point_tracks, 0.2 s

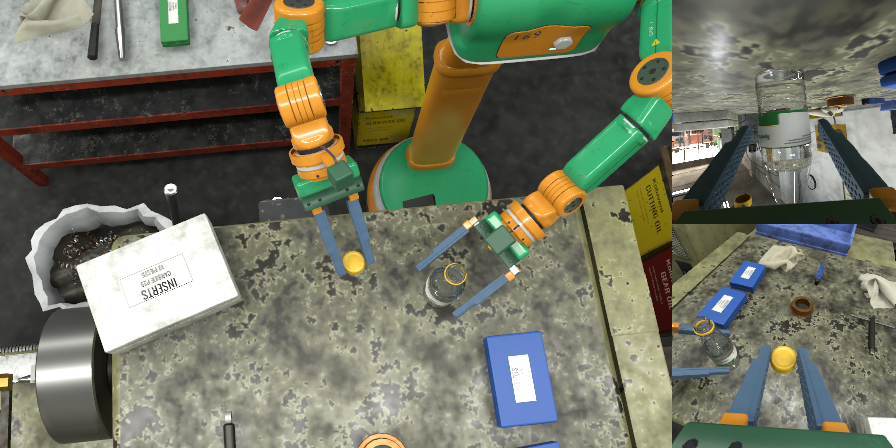R 24 49 880, 29 86 42, -93 36 -10, 31. L 165 99 1011, -75 63 21, 59 77 -23, 80. Camera 1063, 1 -28 -96
0: (326.3, 180.4, 0.830)
1: (369.6, 252.2, 0.883)
2: (335.1, 265.9, 0.878)
10: (502.6, 237.9, 0.987)
11: (461.4, 312.0, 1.000)
12: (421.1, 261.2, 1.023)

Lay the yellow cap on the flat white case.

0: (293.2, 175.3, 0.842)
1: (324.3, 253.5, 0.892)
2: (294.0, 259.7, 0.889)
10: (516.8, 226.1, 0.980)
11: (475.5, 301.0, 0.994)
12: (434.4, 250.2, 1.016)
